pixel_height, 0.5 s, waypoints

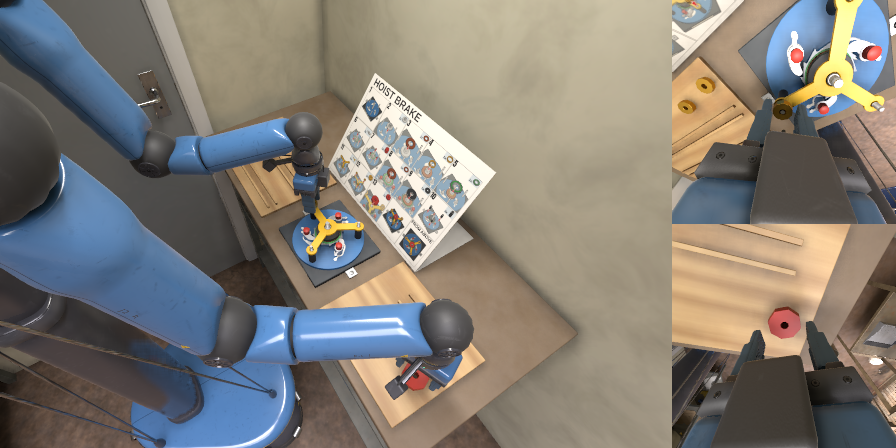R 147 725 190, 0 100 0, 80 0 -60, 60. L -70 706 593, 1 100 0, -20 0 -98, 34. Base. Camera 790, -1 80 60, 100 1 0

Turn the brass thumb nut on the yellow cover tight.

R417369065500500500500 L311202081500500500500 B500500500
